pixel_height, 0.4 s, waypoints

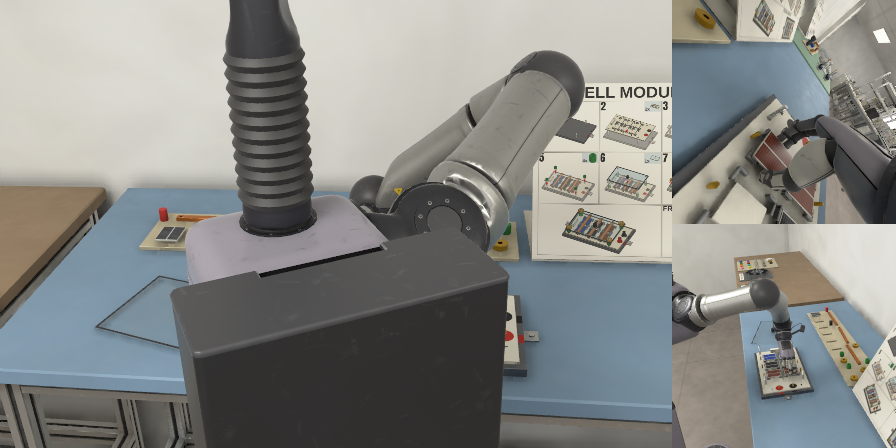R 133 660 1033, 3 100 -2, 99 -3 -15, 41, tips 12 12 105, 20 65 105, 5 65 105, -8 35 50. Base. Camera 694, -2 45 89, 100 5 0

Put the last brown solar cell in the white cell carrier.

R445303032500500500486t500506499i500497500m500497500r500500500 B501501500
